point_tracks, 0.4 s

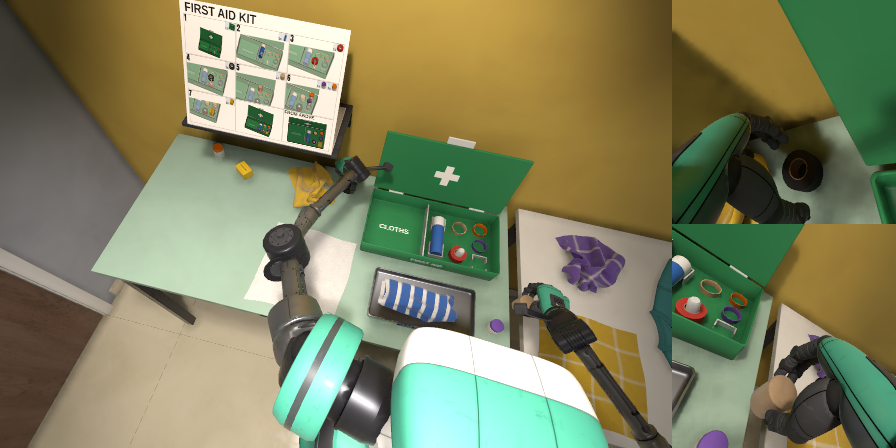R 522 216 914, -1 39 92, 43 -83 35, 33, tips 15 21 125, 24 69 125, 7 69 125, -10 43 56, -22 42 51. L 50 -155 1187, -5 49 87, 15 87 -47, 72, tips 15 -3 124, 24 -90 125, 7 -91 125, -10 -41 66, -22 -39 60. Base. Camera 1019, 5 -48 -87
0: (552.8, 293.6, 0.804)
1: (523.8, 310.9, 0.905)
2: (528.3, 293.2, 0.924)
3: (0.015, 0.021, 0.125)
4: (0.024, 0.069, 0.125)
5: (0.007, 0.069, 0.125)
6: (-0.010, 0.043, 0.056)
7: (-0.022, 0.042, 0.051)
10: (352.5, 157.2, 1.082)
11: (351.5, 190.1, 1.165)
12: (346.9, 169.1, 1.209)
13: (0.015, -0.003, 0.124)
14: (0.024, -0.090, 0.125)
15: (0.007, -0.091, 0.125)
16: (-0.010, -0.041, 0.066)
17: (-0.022, -0.039, 0.060)
base: (0.000, 0.000, 0.000)

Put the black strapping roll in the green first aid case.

0: (552.9, 293.7, 0.803)
1: (524.5, 308.4, 0.907)
2: (527.7, 295.8, 0.921)
3: (0.017, 0.042, 0.120)
4: (0.023, 0.059, 0.122)
5: (0.007, 0.060, 0.122)
7: (-0.021, 0.041, 0.051)
10: (351.7, 157.3, 1.089)
11: (350.7, 190.0, 1.172)
12: (346.3, 169.0, 1.216)
17: (-0.021, -0.039, 0.060)
